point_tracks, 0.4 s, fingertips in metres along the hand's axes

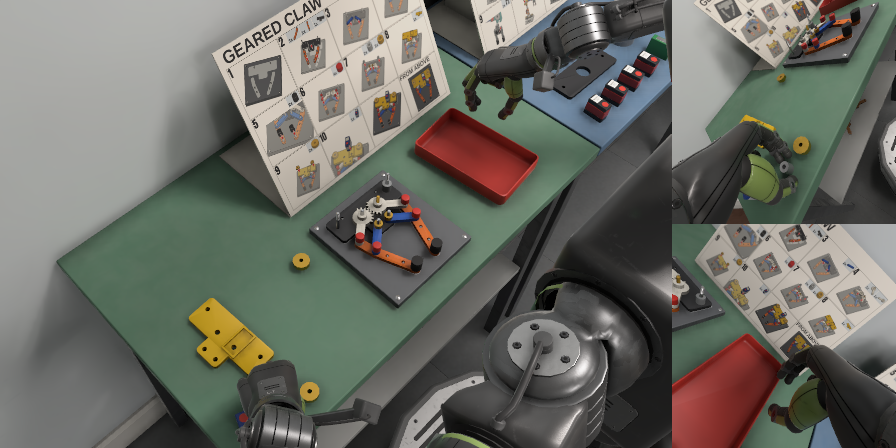R 270 -205 1162, 0 57 82, -86 -41 29, 36, tips 15 21 124, 23 72 126, 7 72 125, -10 40 66, -21 39 60. L -68 257 918, 1 57 82, 25 79 -56, 24, tips 15 -27 124, 23 -67 125, 6 -67 125, -10 -40 66, -22 -39 60. Base. Camera 915, 0 -57 -82
0: (502.5, 52.9, 1.064)
1: (503.1, 112.1, 1.154)
2: (473.5, 100.6, 1.170)
3 thumb: (0.015, 0.021, 0.124)
4 index: (0.023, 0.072, 0.126)
5 middle: (0.007, 0.072, 0.125)
6 ring: (-0.010, 0.040, 0.066)
7 little: (-0.021, 0.039, 0.060)
10: (279.3, 374.8, 0.819)
11: (289.4, 423.3, 0.905)
12: (282.8, 393.0, 0.930)
13 thumb: (0.015, -0.027, 0.124)
14 index: (0.023, -0.067, 0.125)
15 middle: (0.006, -0.067, 0.125)
16 ring: (-0.010, -0.040, 0.066)
17 little: (-0.022, -0.039, 0.060)
base: (0.000, 0.000, 0.000)

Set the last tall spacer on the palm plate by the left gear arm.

0: (501.8, 53.2, 1.065)
1: (502.5, 112.4, 1.155)
2: (472.8, 100.8, 1.171)
10: (279.1, 375.0, 0.820)
11: (288.6, 420.2, 0.908)
12: (283.3, 396.2, 0.928)
13 thumb: (0.015, -0.032, 0.124)
14 index: (0.024, -0.061, 0.125)
15 middle: (0.006, -0.062, 0.125)
17 little: (-0.021, -0.039, 0.060)
